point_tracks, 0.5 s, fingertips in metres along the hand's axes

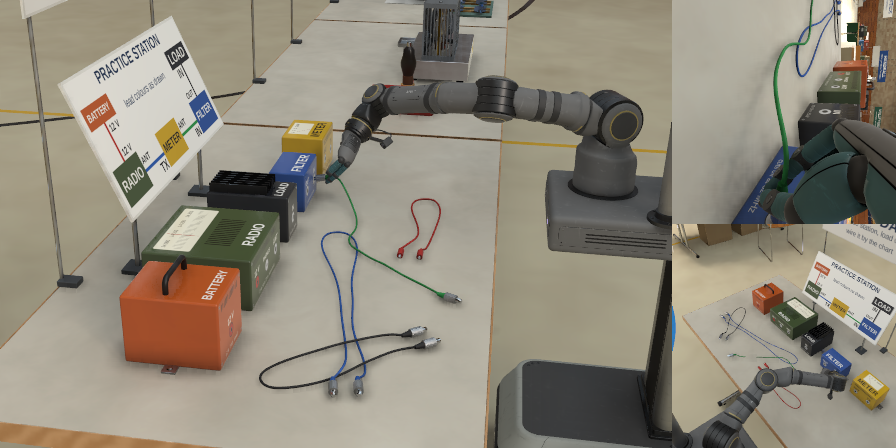R -18 -103 2143, -61 69 39, -12 41 -91, 0, tips 15 33 103, 16 42 104, 5 37 57. Base. Camera 821, 1 -91 -41
0: (359.7, 139.7, 2.096)
1: (327.5, 176.2, 2.152)
2: (326.3, 179.4, 2.134)
3 thumb: (0.015, 0.033, 0.103)
4 index: (0.016, 0.042, 0.104)
5 middle: (0.005, 0.037, 0.057)
base: (0.000, 0.000, 0.000)

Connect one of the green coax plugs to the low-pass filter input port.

0: (354.2, 138.7, 2.098)
1: (322.0, 175.0, 2.154)
2: (320.8, 178.2, 2.136)
3 thumb: (0.015, 0.047, 0.098)
4 index: (0.017, 0.029, 0.098)
5 middle: (0.006, 0.038, 0.053)
